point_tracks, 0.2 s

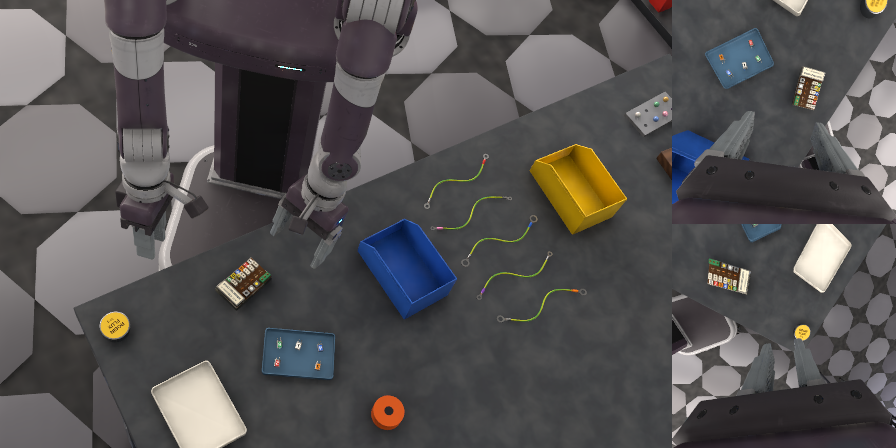R -296 28 1454, -10 67 74, -27 70 -66, 30. L -64 33 1558, -31 62 72, -77 -61 20, 80. Camera 1526, 12 -46 -88
0: (146.2, 188.6, 1.365)
1: (156.3, 229.8, 1.471)
2: (143.6, 251.9, 1.437)
10: (318.5, 197.1, 1.472)
11: (275.6, 224.3, 1.568)
12: (319.9, 260.1, 1.549)

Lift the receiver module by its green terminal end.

0: (149.8, 196.9, 1.363)
1: (162.4, 230.6, 1.474)
2: (153.6, 255.6, 1.444)
10: (305.4, 196.2, 1.482)
11: (264.4, 222.7, 1.580)
12: (307.3, 259.0, 1.558)
